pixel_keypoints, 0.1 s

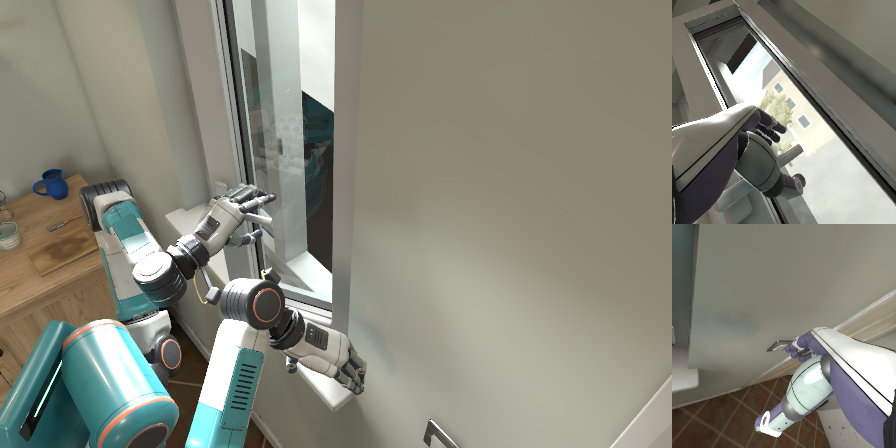R -16 246 950, -1 70 71, 100 7 -5, 93, tips 15 -10 122, 21 103 119, 4 105 123, -13 105 119, -28 101 98. L -140 -14 1065, 59 -13 80, -32 87 38, 64, tips 15 -9 122, 21 -92 122, 4 -86 123, -13 -86 120, -28 -87 105. Camera 2222, 1 -70 -71

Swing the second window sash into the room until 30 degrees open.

R490655500 L376500499419518500432456498t500502500i500499500m500498500r500498499l500499499
